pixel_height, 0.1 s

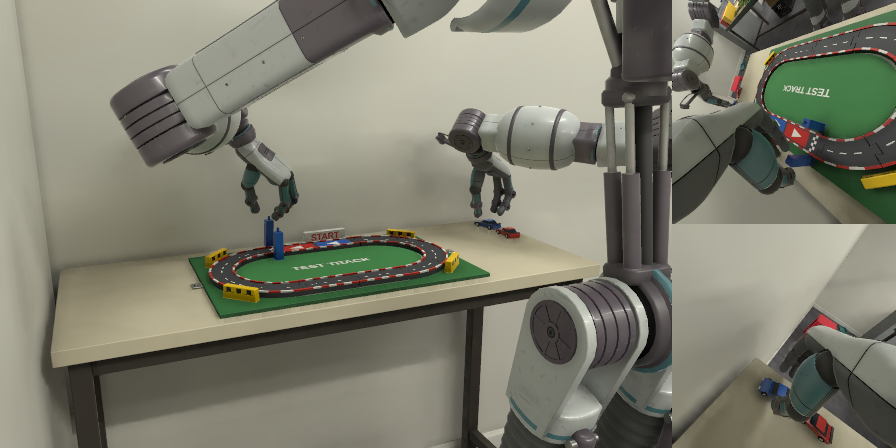R 400 374 1605, -4 100 8, 85 -1 53, 45, tips 21 26 153, 30 91 155, 6 91 155. L -163 316 1380, -15 91 40, -97 -20 10, 29, tips 21 -33 153, 30 -83 154, 5 -83 154. Base. Camera 418, 0 25 97, 100 1 0

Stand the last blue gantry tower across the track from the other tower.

R486208044500500500501t500500500i500499500 L264205108490487491499t500500500i500500500m500500500 B500500500
